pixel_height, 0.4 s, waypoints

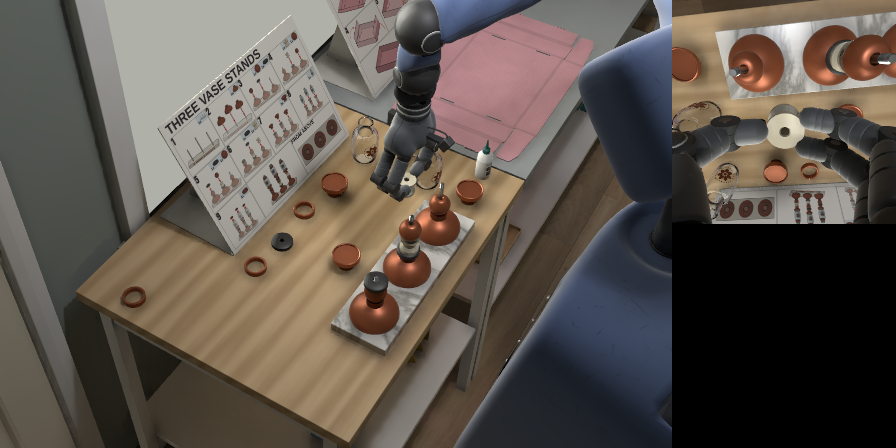R 141 1242 1227, 0 100 0, -65 0 -76, 26, tips 0 -26 158, 15 23 160, -15 22 160. Base. Camera 1399, 0 74 67, 100 -1 0

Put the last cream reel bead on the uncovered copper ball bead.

R432163185500500499485t500505498i500496499m500496498 B500500500
